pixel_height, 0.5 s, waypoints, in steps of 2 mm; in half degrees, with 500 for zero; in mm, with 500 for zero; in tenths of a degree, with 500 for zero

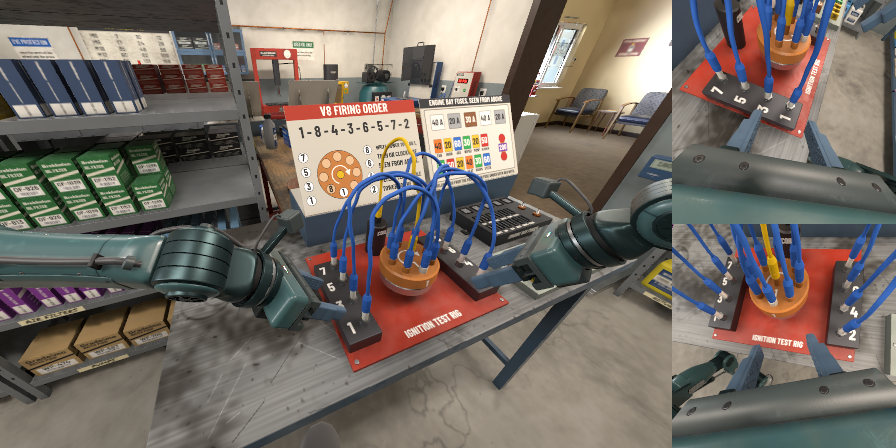R 263 291 292, -39 81 43, 74 0 67, 60. L -17 313 255, 60 71 38, 54 -1 -84, 60. Base. Camera 1342, 0 55 83, 100 0 0

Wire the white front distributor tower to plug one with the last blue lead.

R522240562499501499500 L290298506500501500500 B500500500
